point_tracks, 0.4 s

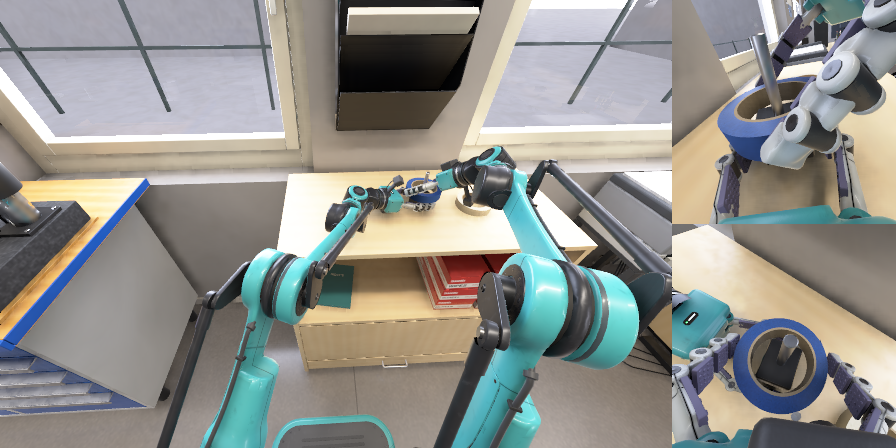R 278 -119 838, -38 8 92, 86 -33 38, 116. L 292 -86 859, 92 -5 38, 32 65 -69, 69. Camera 966, 0 -73 -69
0: (448.8, 177.8, 0.727)
1: (404.1, 192.6, 0.812)
2: (434.6, 181.0, 0.864)
10: (392.2, 197.9, 0.813)
11: (429.7, 205.4, 0.828)
12: (415.0, 190.0, 0.889)

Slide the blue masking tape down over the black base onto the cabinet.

0: (441.9, 177.2, 0.725)
1: (400.2, 188.7, 0.826)
2: (436.4, 182.3, 0.858)
10: (392.1, 197.9, 0.813)
11: (429.7, 205.5, 0.828)
12: (414.9, 190.1, 0.889)
